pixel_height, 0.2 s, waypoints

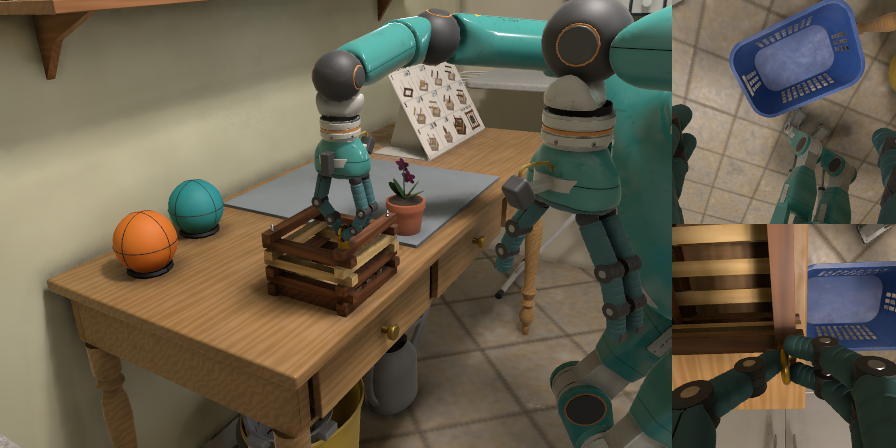R -5 366 855, -1 100 2, 84 1 -54, 0, tips 0 -8 143, 12 8 143, -12 10 144. L 206 295 516, 0 100 0, -50 -1 87, 126, tips 0 75 145, 12 -74 147, -12 -74 147. Base. Camera 514, -2 39 92, 100 5 0

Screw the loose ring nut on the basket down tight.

R345227149499561501499t500515492i500489495m500489495 L558287219
